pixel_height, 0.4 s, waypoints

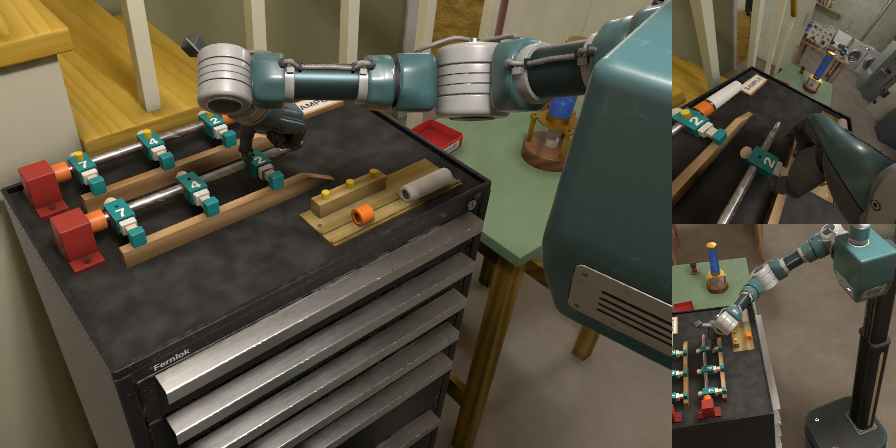R -97 571 874, -18 96 22, 75 -2 66, 36, tips 14 12 124, 15 81 126, 6 43 71, -10 40 63, -21 40 57. Base. Camera 651, 2 64 77, 100 -2 0

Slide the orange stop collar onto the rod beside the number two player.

R292152086500450500501t500499500i500501500m500501503r500500503l500500502 B500500500
